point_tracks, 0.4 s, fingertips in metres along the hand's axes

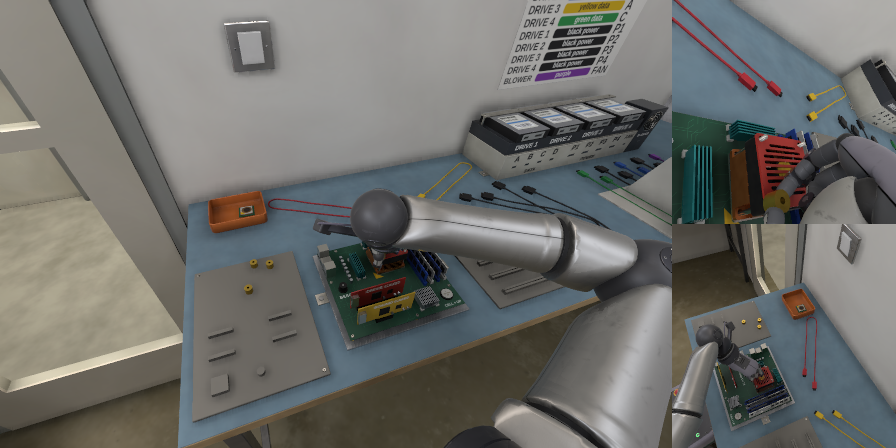R 87 63 557, 0 75 66, 47 -59 66, 3, tips 14 27 90, 15 49 91, 6 37 55, -8 34 50. Base. Head -30 42. Camera 476, 0 -74 -67
0: (389.9, 205.9, 0.477)
1: (379.5, 261.0, 0.549)
2: (384.2, 252.6, 0.565)
3 thumb: (0.014, 0.027, 0.090)
4 index: (0.015, 0.049, 0.091)
5 middle: (0.006, 0.037, 0.055)
6 ring: (-0.008, 0.034, 0.050)
base: (0.000, 0.000, 0.000)
head: (-0.525, 0.732)

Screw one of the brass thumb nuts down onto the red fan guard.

0: (389.4, 207.3, 0.475)
1: (376.1, 258.2, 0.555)
2: (386.8, 257.7, 0.556)
3 thumb: (0.016, 0.040, 0.083)
4 index: (0.018, 0.036, 0.083)
5 middle: (0.006, 0.038, 0.052)
6 ring: (-0.008, 0.035, 0.048)
head: (-0.527, 0.732)
